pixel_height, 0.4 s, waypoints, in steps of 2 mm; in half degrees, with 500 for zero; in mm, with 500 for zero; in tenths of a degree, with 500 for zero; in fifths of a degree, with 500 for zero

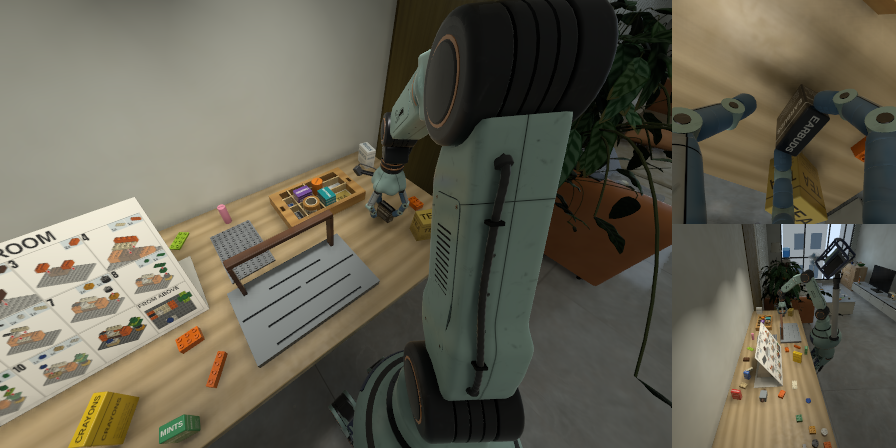R 143 514 513, 0 100 0, 80 0 59, 58, tips 0 -35 146, 34 18 146, -33 18 146. Base. Head -36 49. Camera 1529, 0 75 66, 100 0 0

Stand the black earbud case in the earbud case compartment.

R373195538500501500485i497500500m503500500 B500500500 E500500
